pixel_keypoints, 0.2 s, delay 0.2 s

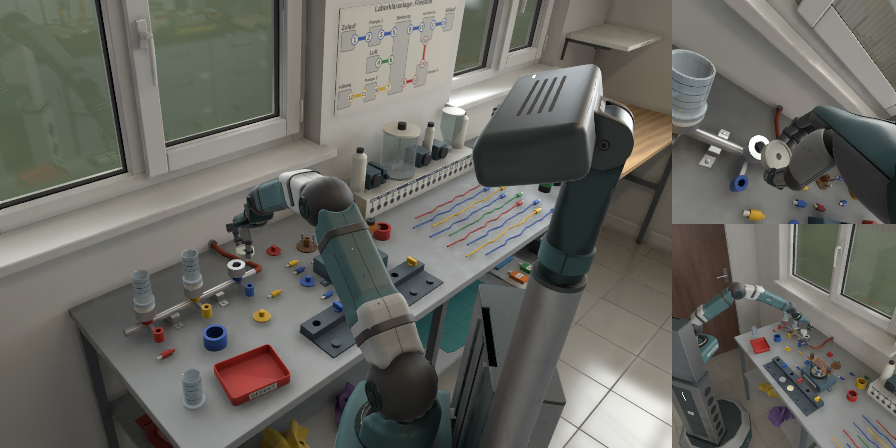R -250 67 1516, -5 85 52, -47 -48 74, 42, tips 15 19 124, 22 76 126, 4 76 125. Base. Camera 1025, 5 -85 -53

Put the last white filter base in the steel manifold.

R396480517402542521395529513t501519496i499487498m501493499
